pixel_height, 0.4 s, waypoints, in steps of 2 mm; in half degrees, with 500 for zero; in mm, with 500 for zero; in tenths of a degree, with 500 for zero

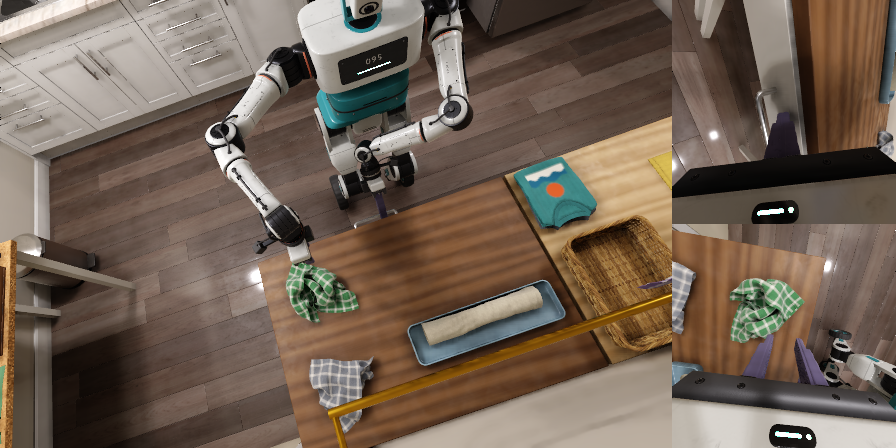R -224 991 279, 0 100 0, -31 0 95, 40. L 4 1229 470, 20 76 -62, 23 -65 -73, 0. Base. Camera 1976, -13 93 34, 99 14 0

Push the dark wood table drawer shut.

R306252492500500500500 L386222373498500500501 B500500500
